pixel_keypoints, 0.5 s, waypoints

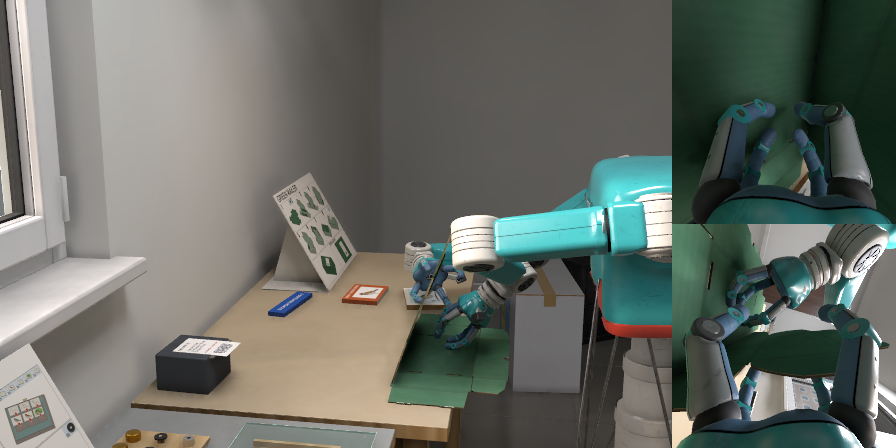R 238 147 1917, 14 29 -95, -50 -81 -32, 97, tips 0 -55 123, 55 0 123, 0 55 123, -51 0 123. L 242 250 1841, -67 68 29, -65 -35 -67, 32, tips 0 24 123, 22 0 124, 0 -22 123, -23 0 123. Base. Camera 1410, -1 -98 -21

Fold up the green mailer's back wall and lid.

R580570493608641518605587496t500500500i500500500m500500500r497500500 L657630500604660496616676502t500500500i510500502m500488503r500500500 B500500500
